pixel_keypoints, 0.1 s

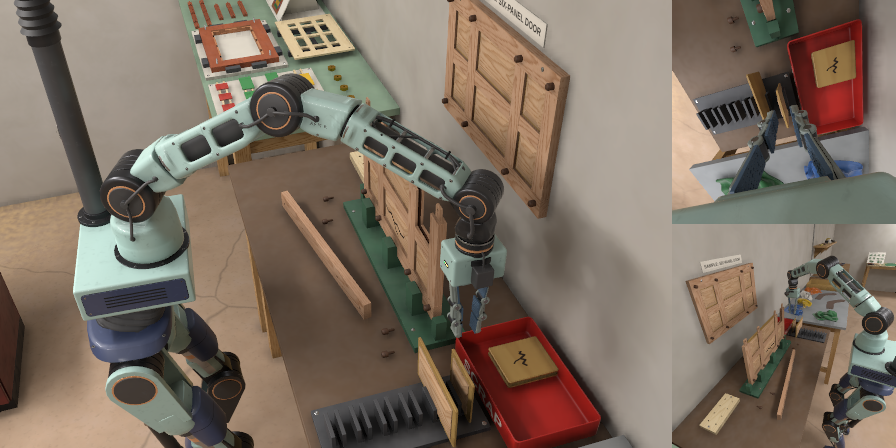R 237 179 1305, 4 80 60, 96 -19 19, 24. Base. Camera 1953, -5 -79 -62

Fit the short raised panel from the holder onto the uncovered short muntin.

R630605509615681508638673508 B500500500
